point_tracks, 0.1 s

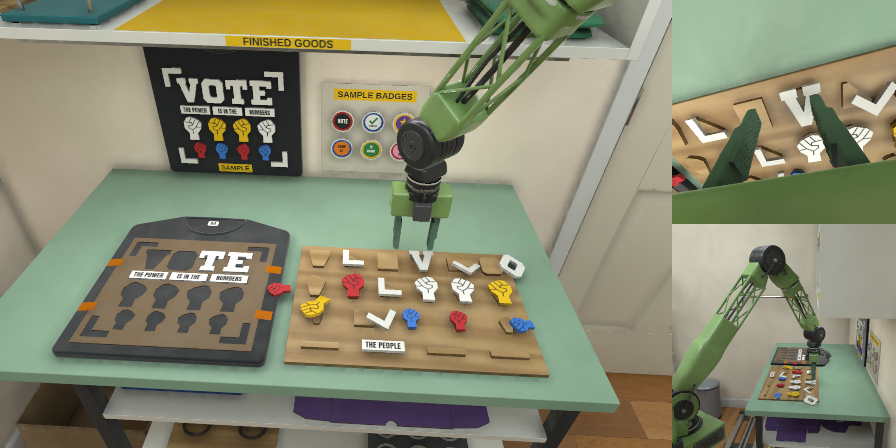R 159 43 937, -2 80 61, 100 5 -2, 59. Base. Camera 648, 2 -80 -61
0: (419.7, 195.7, 0.864)
1: (392.8, 242.9, 0.938)
2: (430.7, 244.7, 0.936)
base: (0.000, 0.000, 0.000)

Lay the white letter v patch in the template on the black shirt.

0: (428.0, 199.2, 0.872)
1: (400.8, 245.8, 0.945)
2: (438.5, 247.5, 0.943)
